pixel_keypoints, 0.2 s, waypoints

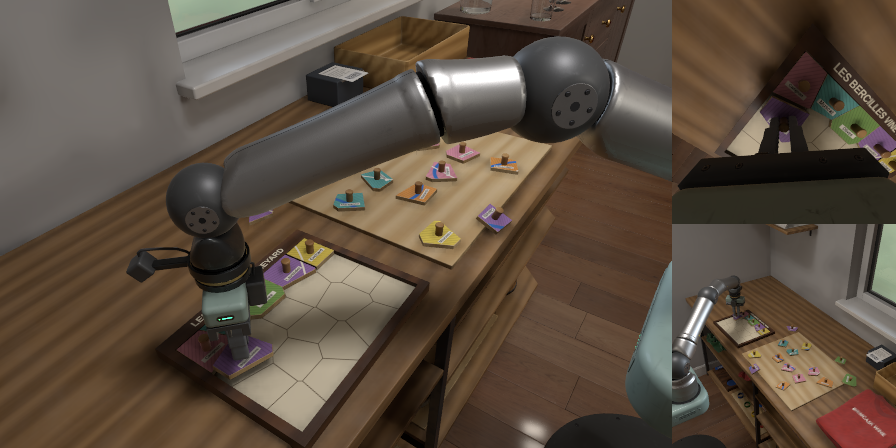R -125 155 648, 5 80 59, -18 -58 80, 14. Camera 555, -4 -80 -60

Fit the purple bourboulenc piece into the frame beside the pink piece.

R388577502404688511404670495
